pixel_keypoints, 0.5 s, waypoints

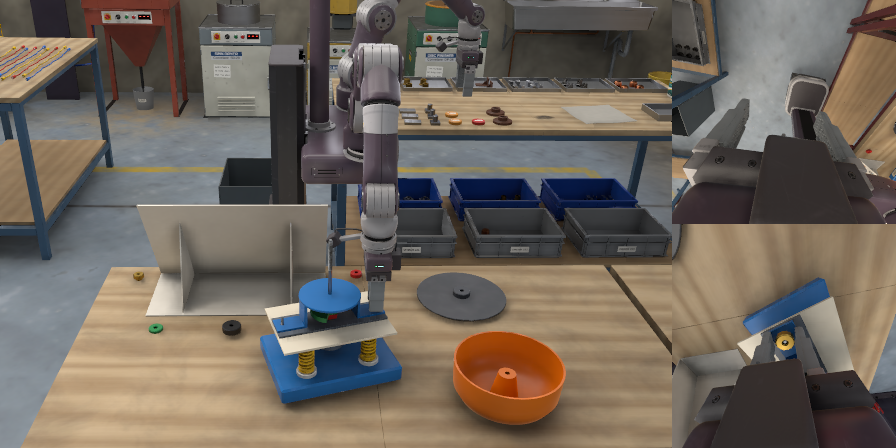R 81 155 1414, -1 89 45, 2 45 -89, 32. L 400 -425 2161, -2 89 45, 4 45 -89, 94. Base. Camera 914, 2 -89 -45

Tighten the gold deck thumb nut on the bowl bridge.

R541535500537607490539616510 B500500500
